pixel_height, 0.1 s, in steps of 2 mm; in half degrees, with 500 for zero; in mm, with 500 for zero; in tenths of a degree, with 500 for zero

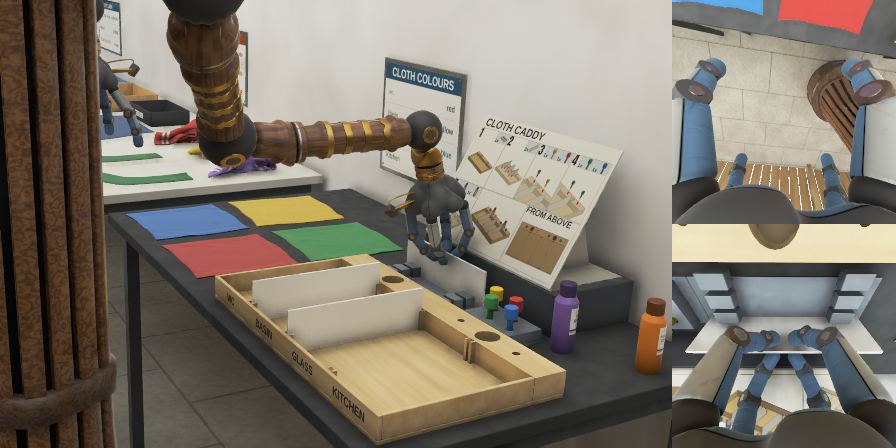R 256 612 1855, 24 96 13, 25 -19 95, 25, tips 0 -22 179, 22 -1 179, 0 22 178, -22 0 179. L -531 412 1982, 0 100 0, 99 0 -14, 195, tips 0 110 179, 110 0 179, 0 -110 179, -110 0 179. Base. Camera 1521, 1 29 96, 100 -3 0

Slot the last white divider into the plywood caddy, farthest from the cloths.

R443253452500500500499t500500500i499500500m500500500r500500500 L089136555 B500500500
